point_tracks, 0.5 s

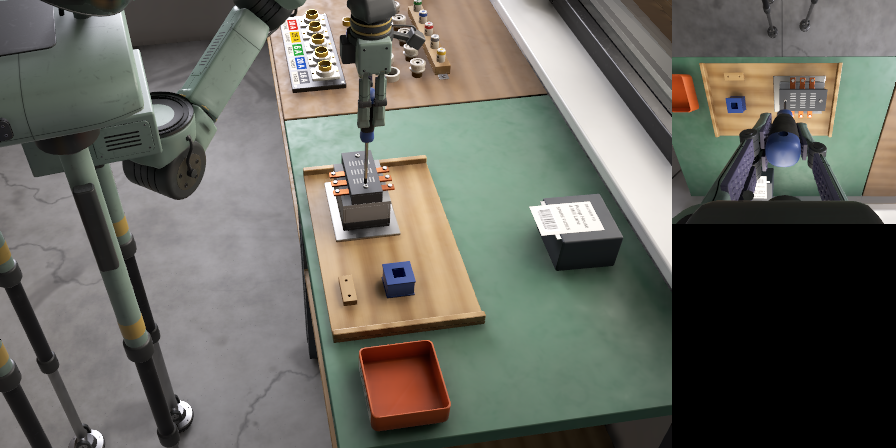R 55 -191 1262, 1 73 69, -14 -68 72, 31. Base. Camera 1012, -1 -72 -69
0: (369.5, 44.9, 1.179)
1: (370.6, 117.4, 1.244)
2: (365.4, 100.0, 1.280)
base: (0.000, 0.000, 0.000)

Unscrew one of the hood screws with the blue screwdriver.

0: (366.7, 45.6, 1.179)
1: (354.6, 112.6, 1.255)
2: (376.1, 105.4, 1.269)
